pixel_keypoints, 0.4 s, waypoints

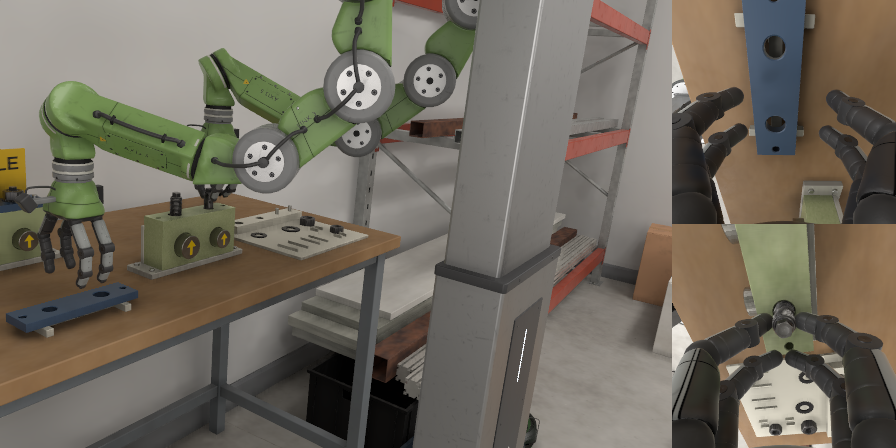R -258 -69 1316, -8 96 25, -75 -23 62, 17, tips 18 -16 147, 18 17 147, -18 8 144, -18 -9 144. L -421 74 993, -8 96 25, -82 -21 54, 70, tips 18 44 147, 18 -42 147, -18 -42 147, -18 43 147. Base. Camera 426, 9 -96 -25

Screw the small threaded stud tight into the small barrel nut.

R376367503384450514363448492t500495500i500503500m500504499r500496499 L239459500224555501258578499t500500500i500500500m500500500r500500500 B500500500
